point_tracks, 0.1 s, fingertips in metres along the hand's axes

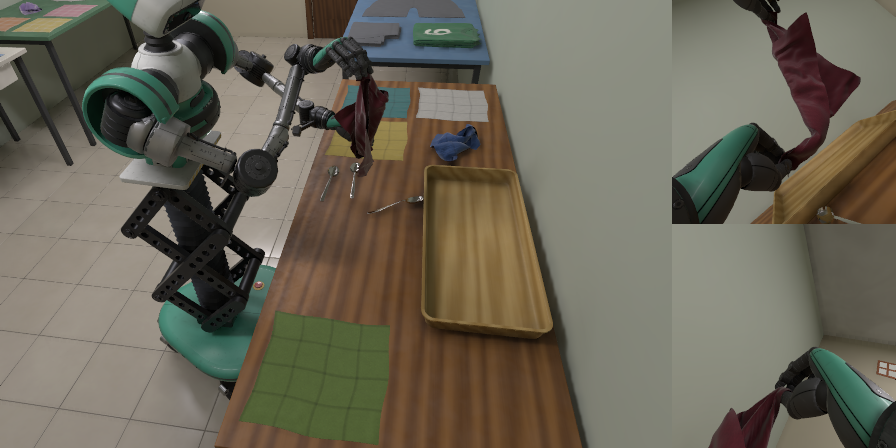R 67 -340 1020, 64 71 -28, 22 -52 -83, 0, tips 15 45 122, 20 55 125, 4 53 123, -13 50 122, -28 52 109. L 89 -232 1328, 69 72 9, -50 38 78, 0, tips 18 -51 120, 16 -61 126, 5 -47 122, -13 -49 122, -27 -51 110. Base. Camera 1680, -3 -75 -66
0: (330.6, 39.9, 1.053)
1: (363.6, 75.5, 1.028)
2: (366.0, 68.4, 1.011)
3 thumb: (0.015, 0.045, 0.122)
4 index: (0.020, 0.055, 0.125)
5 middle: (0.004, 0.053, 0.123)
6 ring: (-0.013, 0.050, 0.122)
7 little: (-0.028, 0.052, 0.109)
10: (337.2, 113.4, 1.317)
11: (363.5, 145.6, 1.336)
12: (367.3, 142.0, 1.320)
13 thumb: (0.018, -0.051, 0.120)
14 index: (0.016, -0.061, 0.126)
15 middle: (0.005, -0.047, 0.122)
16 ring: (-0.013, -0.049, 0.122)
17 little: (-0.027, -0.051, 0.110)
base: (0.000, 0.000, 0.000)

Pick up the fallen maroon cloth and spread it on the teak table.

0: (333.4, 34.3, 1.064)
1: (363.7, 70.4, 1.035)
2: (365.9, 63.4, 1.019)
3 thumb: (0.018, 0.065, 0.112)
4 index: (0.020, 0.041, 0.119)
5 middle: (0.004, 0.049, 0.121)
7 little: (-0.028, 0.053, 0.109)
10: (337.2, 118.5, 1.317)
11: (362.4, 151.5, 1.337)
12: (366.3, 148.1, 1.321)
13 thumb: (0.019, -0.070, 0.109)
14 index: (0.019, -0.038, 0.117)
15 middle: (0.004, -0.045, 0.121)
